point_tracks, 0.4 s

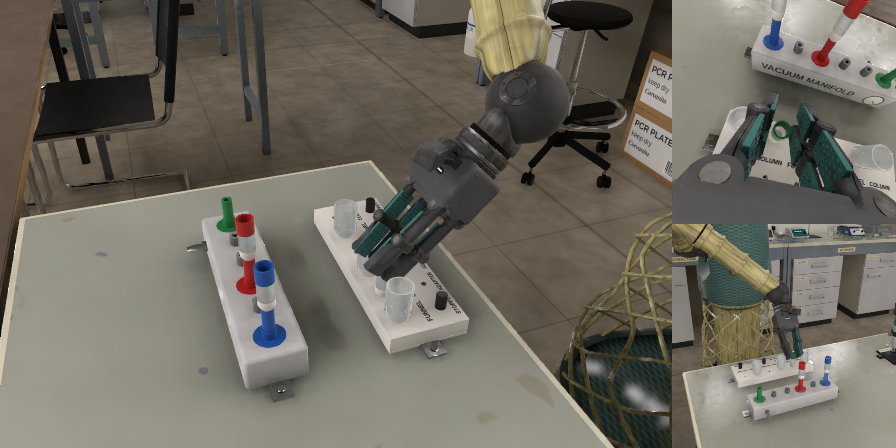R 54 37 675, -65 72 22, -34 -54 77, 25. Camera 497, 1 -82 -57
0: (453.6, 178.2, 0.649)
1: (389.6, 266.2, 0.658)
2: (374.0, 243.5, 0.693)

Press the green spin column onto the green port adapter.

0: (452.8, 178.8, 0.649)
1: (389.0, 266.8, 0.659)
2: (373.4, 244.0, 0.694)
